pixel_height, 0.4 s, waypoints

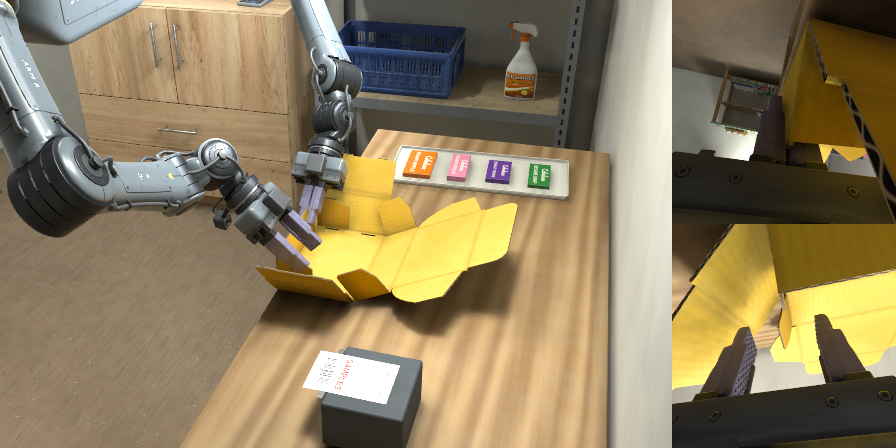R -66 693 1052, 69 70 -19, 29 -2 96, 56. L -71 731 1223, -26 66 -71, 95 5 -30, 7. Base. Camera 784, -1 52 85, 100 2 0

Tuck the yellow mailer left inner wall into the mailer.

R307253088499501500500 L306218052501500500493 B500500500
